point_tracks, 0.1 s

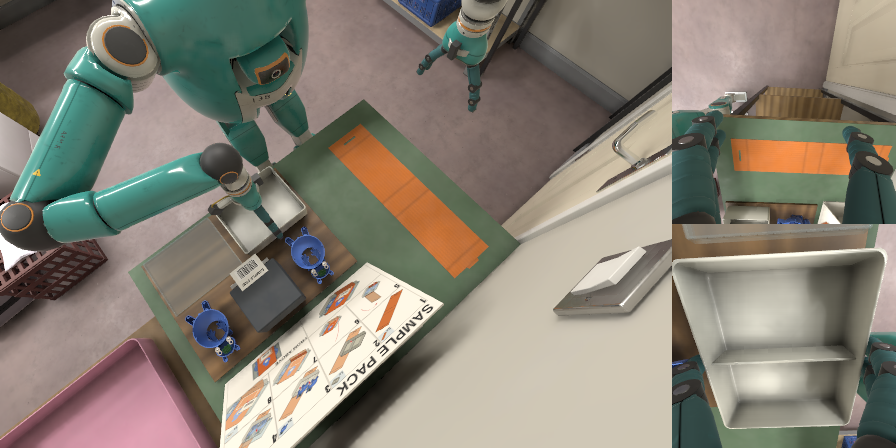R -195 -36 779, 4 31 95, -65 -72 26, 126, tips 0 -89 137, 12 87 139, -12 87 139. L 255 -315 707, 4 31 95, 65 72 -26, 126, tips 0 75 145, 12 -74 147, -12 -74 147. Base. Camera 759, -4 -31 -95
0: (241.8, 189.0, 0.665)
1: (274.7, 229.8, 0.760)
2: (240.8, 188.8, 0.798)
3: (0.000, -0.089, 0.137)
4: (0.012, 0.087, 0.139)
5: (-0.012, 0.087, 0.139)
10: (466.0, 38.3, 0.594)
11: (471.5, 104.2, 0.688)
12: (423.9, 65.8, 0.727)
13: (0.000, 0.075, 0.145)
14: (0.012, -0.074, 0.147)
15: (-0.012, -0.074, 0.147)
base: (0.000, 0.000, 0.000)

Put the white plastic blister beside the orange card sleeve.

0: (241.8, 189.0, 0.665)
1: (274.8, 229.9, 0.760)
2: (240.9, 188.9, 0.798)
3: (0.000, -0.073, 0.144)
4: (0.012, 0.075, 0.144)
5: (-0.012, 0.075, 0.144)
10: (466.0, 38.4, 0.594)
11: (471.4, 104.3, 0.688)
12: (423.9, 65.8, 0.727)
